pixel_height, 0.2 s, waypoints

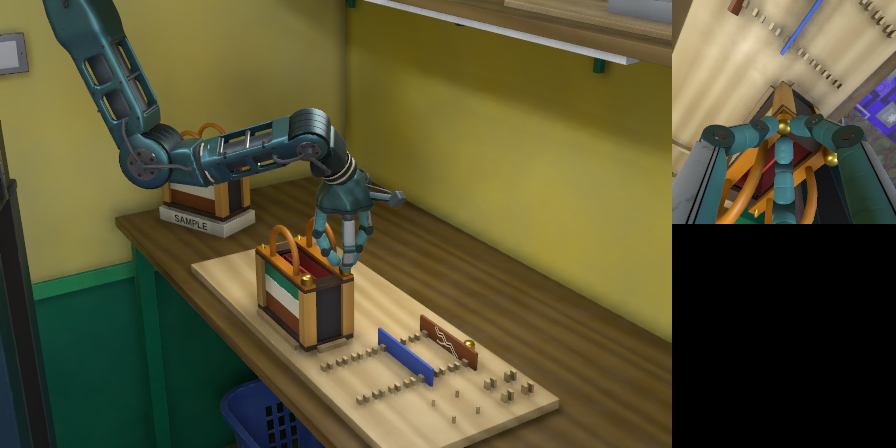R 10 639 1350, -1 100 0, -78 -1 -63, 14, tips 0 -15 153, 13 8 153, -13 7 153. Base. Camera 813, 0 39 92, 100 1 0

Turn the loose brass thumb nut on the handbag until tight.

R344257176500441500498t500500499i499500500m500500499 B500500500
